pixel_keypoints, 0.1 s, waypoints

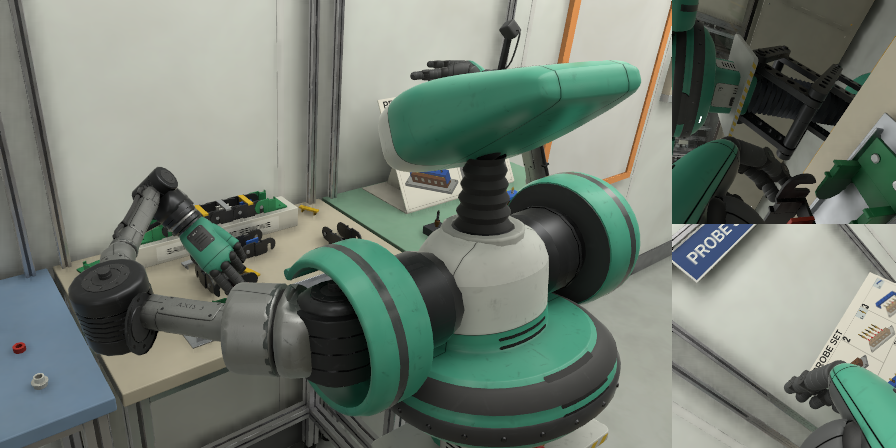R 174 -299 1185, -92 -12 37, 39 -36 85, 96, tips 15 -12 123, 21 106 124, 4 106 125, -13 107 122, -28 104 102. L -187 114 1102, 38 63 67, -60 -38 70, 48, tips 15 -14 124, 25 -77 125, 5 -77 125, -10 -42 56, -22 -42 51. Base. Camera 1562, 4 -89 -45

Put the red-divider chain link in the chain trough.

R649274500 L362540505390589500404608509t502471493i498516497m500515496r500501501l501502501 B500500500
